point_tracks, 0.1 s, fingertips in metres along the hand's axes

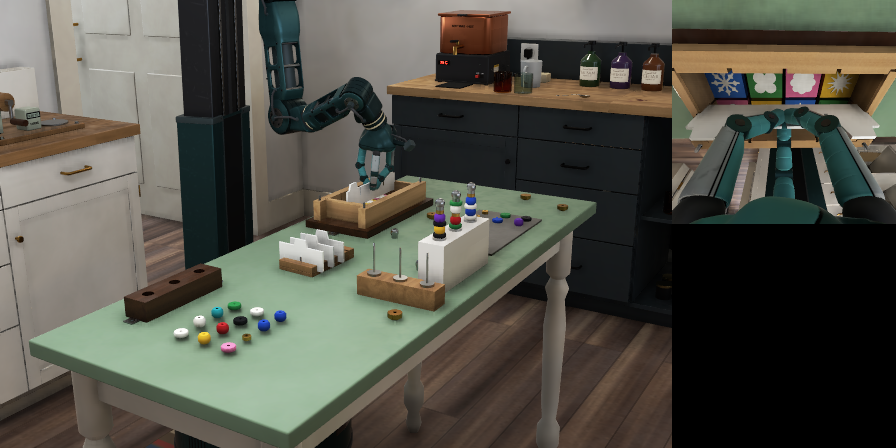R 94 -101 2169, -8 94 34, -89 8 -45, 0, tips 0 -6 151, 6 4 152, -10 6 153. Base. Camera 644, -2 -95 -30
0: (376.9, 137.0, 2.128)
1: (375.7, 182.8, 2.173)
2: (368.8, 183.3, 2.164)
3 thumb: (0.000, -0.006, 0.151)
4 index: (0.006, 0.004, 0.152)
5 middle: (-0.010, 0.006, 0.153)
base: (0.000, 0.000, 0.000)

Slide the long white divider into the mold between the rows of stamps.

0: (376.9, 139.5, 2.129)
1: (377.5, 185.0, 2.177)
2: (367.1, 185.8, 2.163)
3 thumb: (0.000, 0.008, 0.142)
4 index: (-0.014, -0.008, 0.136)
5 middle: (0.014, -0.008, 0.136)
